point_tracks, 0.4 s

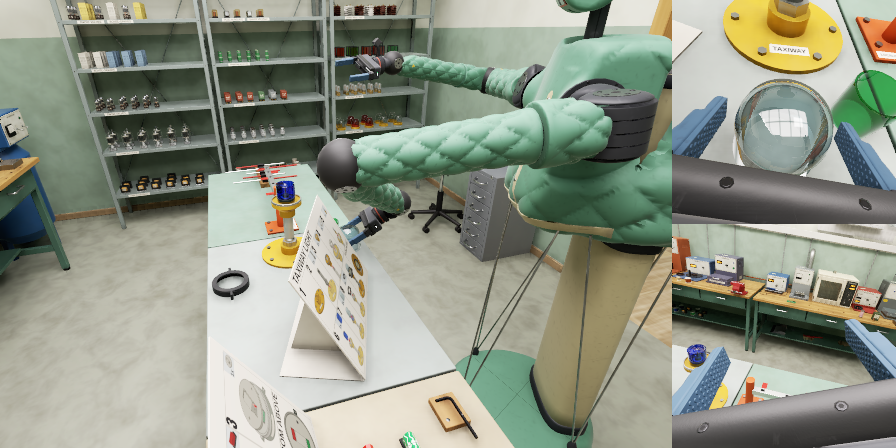R 35 -573 1416, -90 28 -34, -43 -70 57, 110. L 41 40 1329, -82 54 20, -9 -45 89, 103. Base. Camera 1474, -2 -89 -46
0: (372.3, 65.3, 1.456)
1: (352.4, 78.1, 1.379)
2: (336.9, 61.6, 1.453)
10: (375.4, 215.9, 1.305)
11: (344.7, 226.4, 1.383)
12: (348.7, 243.3, 1.274)
base: (0.000, 0.000, 0.000)

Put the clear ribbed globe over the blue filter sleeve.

0: (372.2, 65.3, 1.457)
1: (352.3, 78.1, 1.379)
2: (336.9, 61.6, 1.453)
10: (375.3, 215.9, 1.305)
11: (345.1, 228.5, 1.369)
12: (348.1, 241.1, 1.287)
